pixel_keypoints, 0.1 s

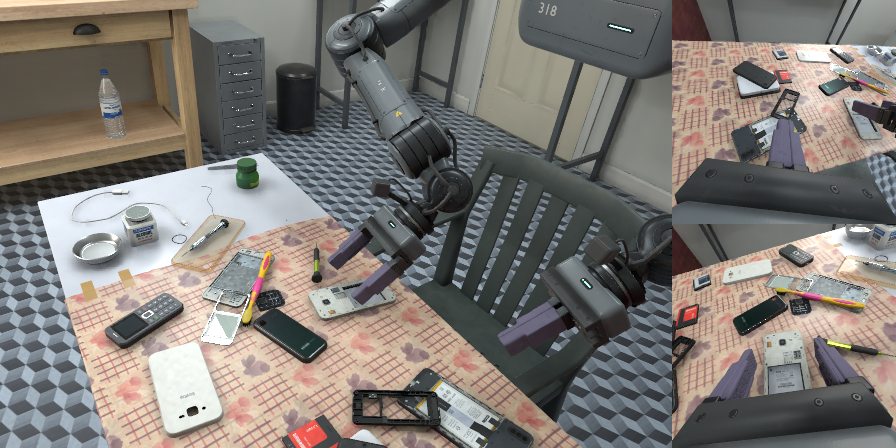R 21 85 826, -74 67 7, -41 -54 73, 80. L 216 144 629, -83 54 15, -22 -55 80, 0. Base. Camera 579, 5 -83 -56

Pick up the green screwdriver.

R567501500526606502499549500 L762597500669662503679684497 B500500500
